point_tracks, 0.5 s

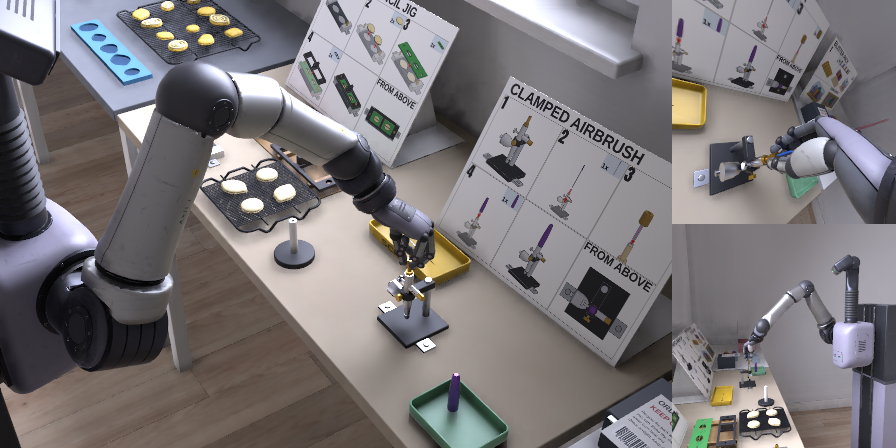R 110 52 1304, 1 79 61, 95 18 -25, 2, tips 12 31 105, 20 46 105, 6 46 105, -8 36 47. Base. Camera 972, -1 -80 -61
0: (412.5, 192.7, 1.230)
1: (401.6, 256.7, 1.306)
2: (416.3, 259.5, 1.301)
3: (0.012, 0.031, 0.105)
4: (0.020, 0.046, 0.105)
5: (0.006, 0.046, 0.105)
6: (-0.008, 0.036, 0.047)
base: (0.000, 0.000, 0.000)

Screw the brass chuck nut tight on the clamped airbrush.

0: (412.5, 192.2, 1.232)
1: (408.2, 253.6, 1.313)
2: (410.0, 262.1, 1.297)
3: (0.013, 0.036, 0.104)
4: (0.019, 0.044, 0.105)
5: (0.006, 0.044, 0.105)
